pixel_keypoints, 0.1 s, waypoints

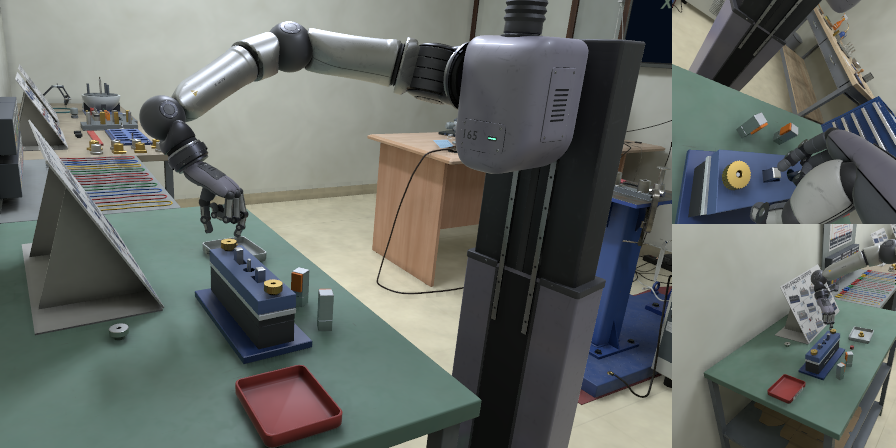R -188 8 906, -6 95 31, 97 13 -22, 24, tips 12 14 105, 12 65 105, 6 37 62, -8 34 55. Base. Camera 436, 5 -95 -31

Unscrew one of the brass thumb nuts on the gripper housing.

R391398520387495536396508502t500500500m500500499r500500500 B500500500
